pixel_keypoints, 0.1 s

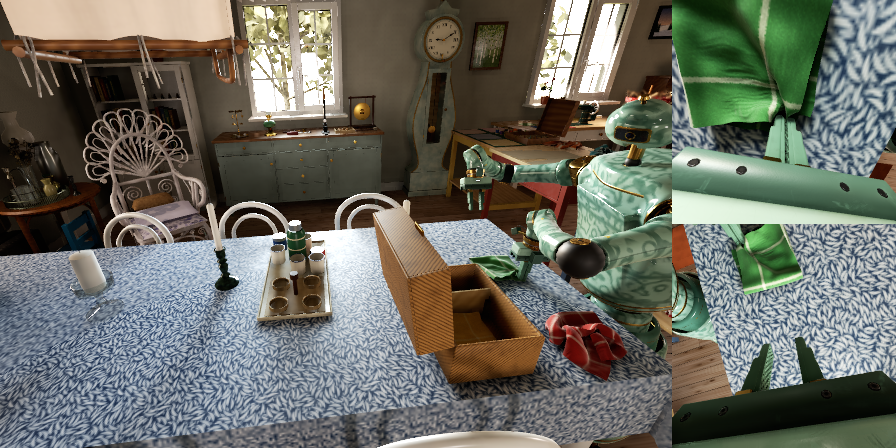R 574 -68 1297, 3 100 2, -100 3 0, 30. L 649 179 1103, -3 89 45, 100 3 0, 2. Base. Camera 683, -3 -90 -44

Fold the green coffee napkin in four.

R637430500 L694530501689575500680575500 B500500500
